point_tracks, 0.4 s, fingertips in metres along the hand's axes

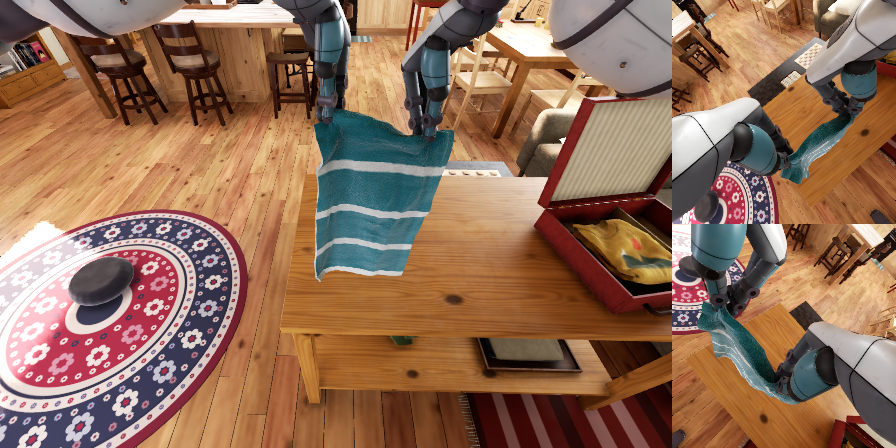R 148 -157 471, 9 88 46, -29 -42 86, 0, tips 22 49 154, 31 63 155, 7 62 154. L -9 -180 452, 3 90 44, -24 43 -87, 0, tips 21 -52 153, 30 -66 156, 7 -59 152. Base. Head 0 45. Camera 1449, 0 -71 -71
0: (429.3, 41.5, 0.415)
1: (428.4, 128.1, 0.462)
2: (421.6, 126.5, 0.479)
3 thumb: (0.022, 0.049, 0.154)
4 index: (0.031, 0.063, 0.155)
5 middle: (0.007, 0.062, 0.154)
10: (326.1, 16.2, 0.399)
11: (327.6, 109.3, 0.443)
12: (330.8, 108.2, 0.460)
13 thumb: (0.021, -0.052, 0.153)
14 index: (0.030, -0.066, 0.156)
15 middle: (0.007, -0.059, 0.152)
base: (0.000, 0.000, 0.000)
head: (-0.002, 0.785)

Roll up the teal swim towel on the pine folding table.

0: (431.8, 66.4, 0.405)
1: (431.4, 152.9, 0.447)
2: (424.4, 150.7, 0.465)
3 thumb: (0.026, 0.086, 0.136)
4 index: (0.028, 0.037, 0.143)
5 middle: (0.007, 0.051, 0.148)
10: (325.5, 39.3, 0.387)
11: (326.5, 132.7, 0.428)
12: (329.6, 131.0, 0.445)
13 thumb: (0.026, -0.087, 0.137)
14 index: (0.028, -0.038, 0.143)
15 middle: (0.007, -0.053, 0.148)
